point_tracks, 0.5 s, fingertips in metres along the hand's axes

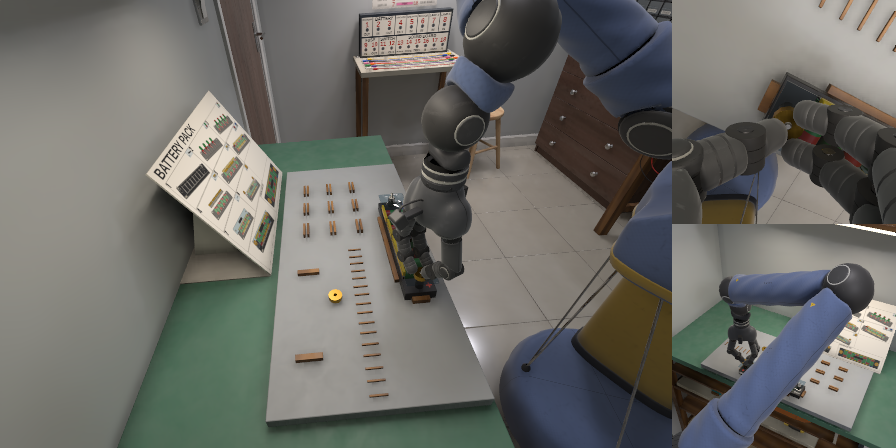R 154 75 551, 4 76 64, -47 -55 69, 0, tips 0 -9 173, 15 16 177, -15 9 176. Base. Camera 1332, -5 -77 -64
0: (434.8, 212.0, 0.474)
1: (427.8, 270.2, 0.544)
2: (420.1, 262.7, 0.558)
3 thumb: (0.000, -0.009, 0.173)
4 index: (0.015, 0.016, 0.177)
5 middle: (-0.015, 0.009, 0.176)
base: (0.000, 0.000, 0.000)

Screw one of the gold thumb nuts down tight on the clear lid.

0: (432.5, 214.8, 0.474)
1: (420.1, 272.9, 0.545)
2: (423.2, 265.0, 0.558)
3 thumb: (0.000, 0.005, 0.166)
4 index: (0.015, -0.001, 0.170)
5 middle: (-0.015, -0.003, 0.170)
